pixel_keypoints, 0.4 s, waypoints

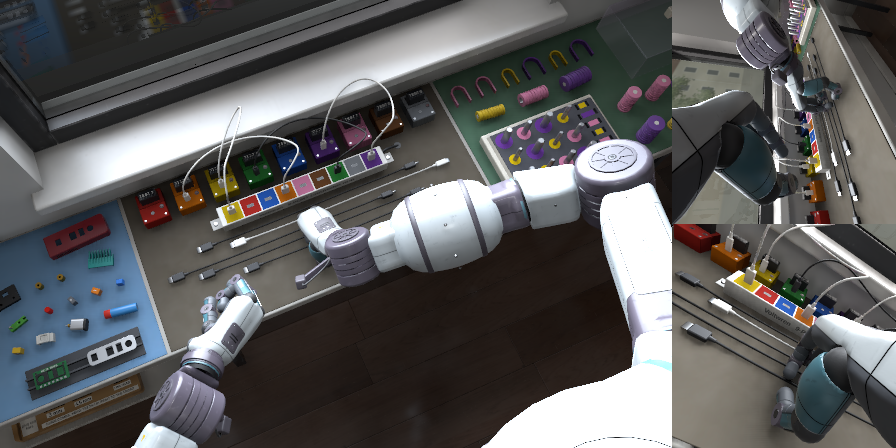R -44 51 1378, -5 39 92, -38 -86 34, 4, tips 24 40 133, 26 76 135, 9 55 93. L -201 126 1152, -39 -36 85, -76 64 -8, 13, tips 21 -34 153, 23 -82 155, 9 -54 93. Base. Camera 1299, 0 -37 -93

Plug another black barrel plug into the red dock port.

R481504500480542500477530499t500506500i501492500 L404655500378615500394594500t500500500i500500500m500500500 B500500500
